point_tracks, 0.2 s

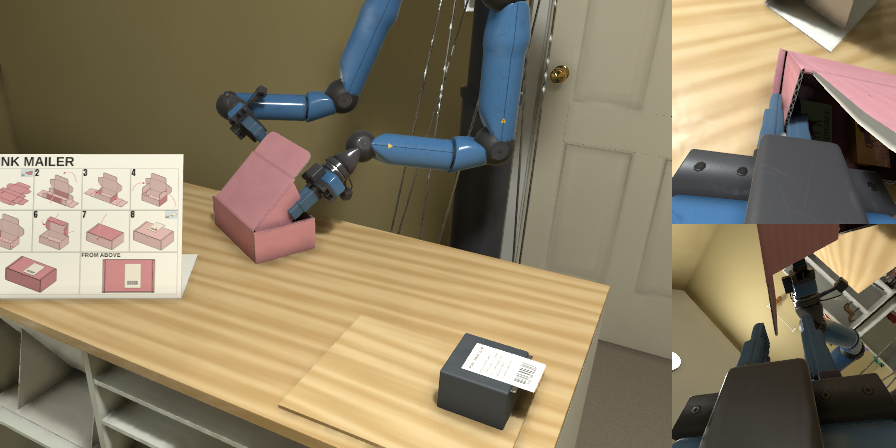R -188 -224 1673, 50 48 -72, 50 53 69, 36. L -99 -30 1508, -71 68 -16, -54 -39 75, 6. Base. Camera 737, 0 -90 -44
0: (242.9, 118.1, 1.760)
1: (255.0, 128.4, 1.653)
2: (267.7, 142.1, 1.692)
10: (329.3, 174.9, 1.526)
11: (289.2, 207.7, 1.517)
12: (294.8, 212.0, 1.498)
base: (0.000, 0.000, 0.000)

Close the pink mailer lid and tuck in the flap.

0: (240.6, 119.8, 1.756)
1: (252.6, 125.7, 1.646)
2: (267.2, 138.6, 1.682)
10: (329.5, 175.1, 1.527)
11: (289.9, 208.2, 1.515)
12: (294.1, 211.4, 1.500)
